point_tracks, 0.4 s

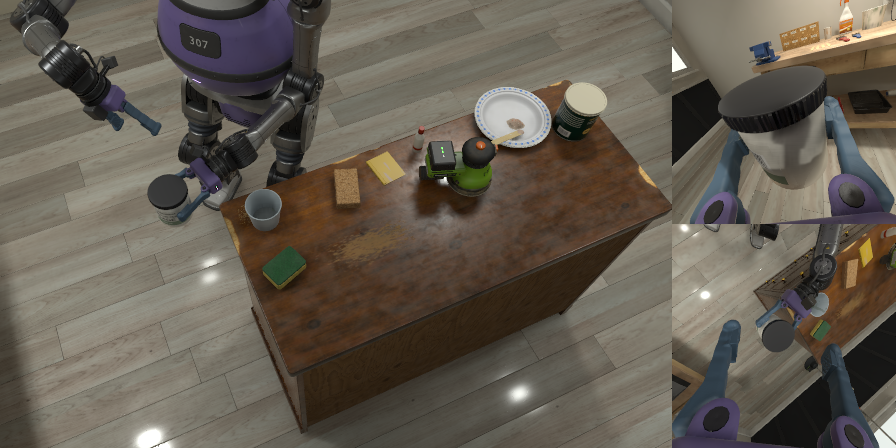R -436 -214 1347, 38 42 82, 86 16 -48, 100. L -397 -55 1489, -76 60 -25, -65 -67 36, 88. Camera 1414, 2 -49 -87
0: (96.3, 91.6, 1.248)
1: (115.8, 122.2, 1.376)
2: (154.7, 126.9, 1.318)
10: (210.4, 171.2, 1.519)
11: (157.7, 185.5, 1.508)
12: (182.7, 215.1, 1.470)

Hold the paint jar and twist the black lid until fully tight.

0: (119.9, 115.9, 1.275)
1: (120.5, 147.3, 1.393)
2: (169.1, 150.9, 1.366)
10: (203.5, 166.8, 1.534)
11: (152.1, 181.1, 1.523)
12: (173.6, 208.3, 1.487)
